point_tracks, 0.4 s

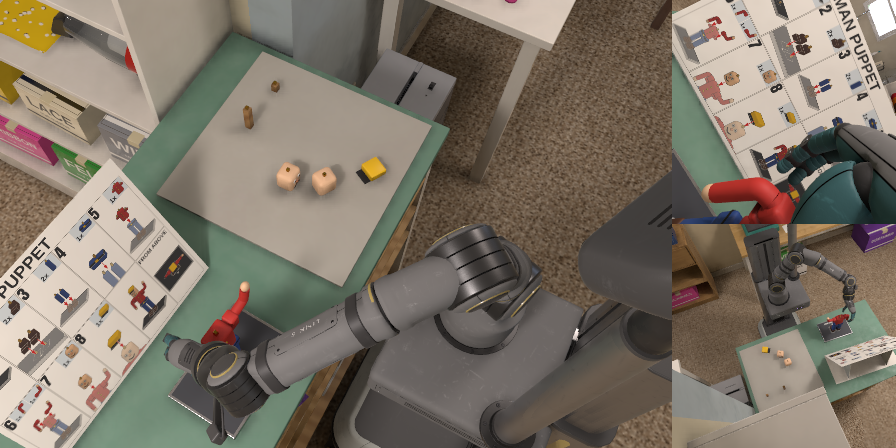R -207 205 1025, 7 22 97, -90 -40 15, 58, tips 12 4 105, 18 75 105, 3 75 105. Base. Camera 1198, 3 -45 -89
0: (175.3, 356.3, 0.908)
1: (221.3, 369.5, 1.019)
2: (176.4, 347.3, 1.030)
3: (0.012, 0.004, 0.105)
4: (0.018, 0.075, 0.105)
5: (0.003, 0.075, 0.105)
base: (0.000, 0.000, 0.000)

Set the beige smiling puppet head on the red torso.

0: (178.0, 331.9, 0.856)
1: (215.8, 359.6, 0.965)
2: (170.2, 331.9, 0.975)
